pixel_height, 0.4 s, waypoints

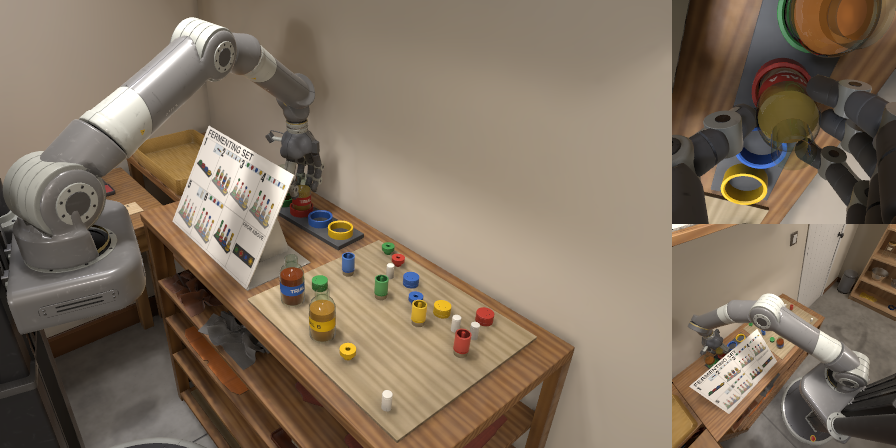R -98 692 1399, 3 100 4, 49 -5 87, 52, tips 0 -35 176, 30 26 177, 0 41 179, -30 22 176. Base. Camera 796, 0 50 86, 100 -1 0

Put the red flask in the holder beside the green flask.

R300186104500500500522t500485500i500519501m500511500r500523502 B500500500
